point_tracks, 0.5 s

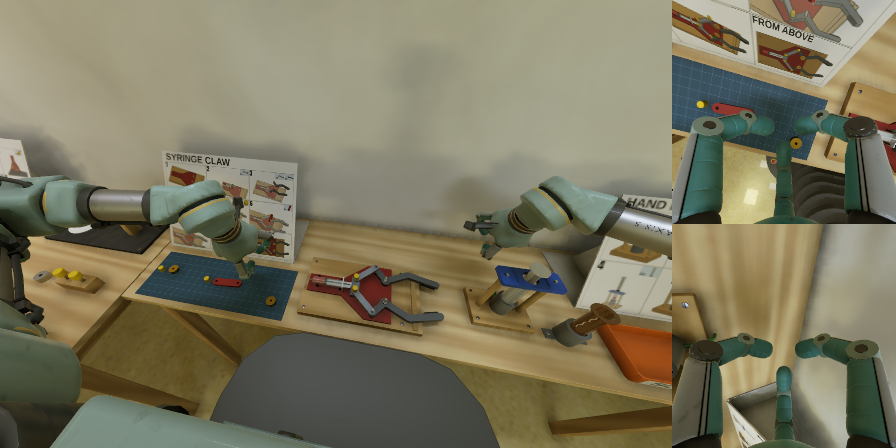R 413 44 609, 16 33 93, 55 -81 20, 29, tips 0 -22 133, 19 11 132, -19 11 133. L -211 83 573, 1 46 89, 81 -53 27, 25, tips 0 21 132, 18 -10 133, -18 -10 133. Base. Camera 582, 0 -71 -71
0: (513.7, 224.7, 0.498)
1: (484.2, 246.8, 0.605)
2: (491.7, 231.8, 0.614)
3: (0.000, -0.022, 0.133)
4: (0.019, 0.011, 0.132)
5: (-0.019, 0.011, 0.133)
10: (232.3, 236.0, 0.467)
11: (259.8, 250.5, 0.579)
12: (243.6, 260.6, 0.567)
13: (0.000, 0.021, 0.132)
14: (0.018, -0.010, 0.133)
15: (-0.018, -0.010, 0.133)
base: (0.000, 0.000, 0.000)

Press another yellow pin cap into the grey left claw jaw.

0: (513.6, 224.6, 0.497)
1: (484.1, 246.8, 0.604)
2: (491.7, 231.7, 0.614)
3: (0.000, -0.023, 0.132)
5: (-0.019, 0.011, 0.132)
10: (187.9, 238.7, 0.500)
11: (219.5, 260.4, 0.602)
12: (202.1, 269.4, 0.585)
14: (0.018, -0.011, 0.133)
15: (-0.018, -0.010, 0.132)
